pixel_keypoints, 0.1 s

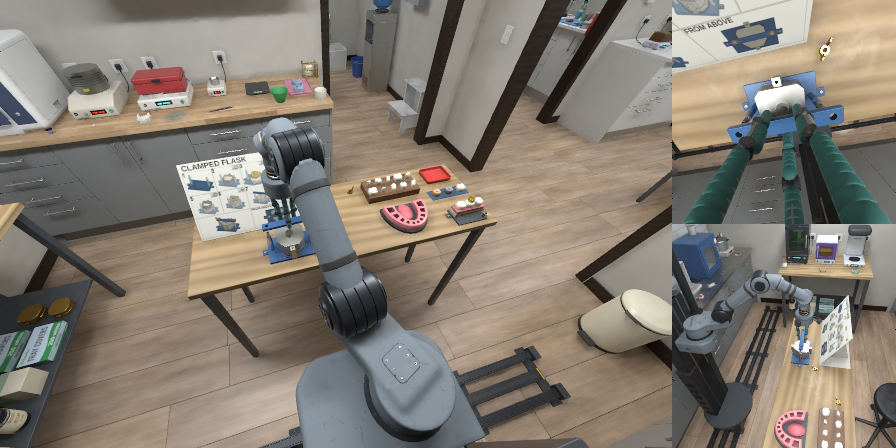R -169 -17 899, 0 66 75, 68 -55 48, 38. Base. Camera 819, 0 -66 -75

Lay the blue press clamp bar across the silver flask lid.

R445454502449494511452489491
